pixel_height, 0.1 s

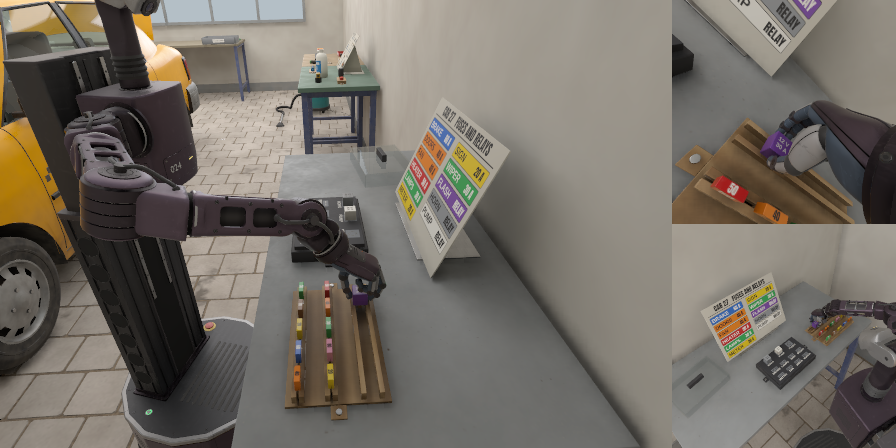R 36 486 558, 0 100 0, 100 0 5, 26, tips 12 18 105, 20 57 105, 5 57 106, -8 34 55, -18 33 50. Base. Camera 526, -1 51 86, 100 2 0

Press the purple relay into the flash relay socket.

R360292041500500500496t501504499i499500500m500497499r500500500l500500499
